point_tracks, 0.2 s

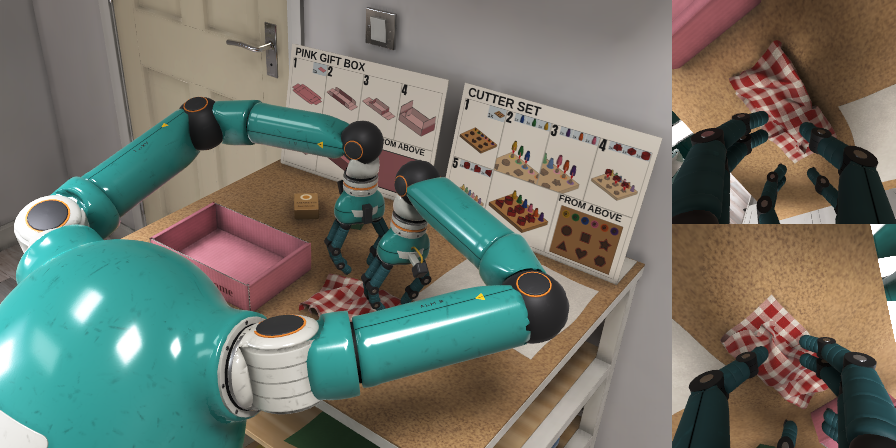R 98 131 1321, -13 84 53, -94 7 -35, 34, tips 0 -26 145, 12 25 147, -12 25 147. L 40 66 1379, -1 86 51, 94 -16 29, 34, tips 0 26 146, 12 -25 147, -12 -25 147. Base. Camera 897, 0 -85 -53
0: (403.9, 241.7, 1.257)
1: (405.6, 297.2, 1.330)
2: (377.2, 300.5, 1.312)
3: (0.000, -0.026, 0.145)
4: (0.012, 0.025, 0.147)
5: (-0.012, 0.025, 0.147)
10: (358.9, 201.8, 1.317)
11: (371.0, 256.9, 1.387)
12: (343.2, 262.2, 1.371)
13: (0.000, 0.026, 0.146)
14: (0.012, -0.025, 0.147)
15: (-0.012, -0.025, 0.147)
base: (0.000, 0.000, 0.000)

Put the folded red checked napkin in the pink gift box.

0: (404.4, 242.2, 1.257)
1: (404.9, 298.4, 1.328)
2: (375.3, 298.1, 1.316)
10: (369.8, 201.8, 1.317)
11: (381.9, 258.3, 1.383)
12: (352.5, 261.0, 1.374)
13: (0.000, 0.027, 0.146)
14: (0.012, -0.025, 0.146)
15: (-0.012, -0.025, 0.146)
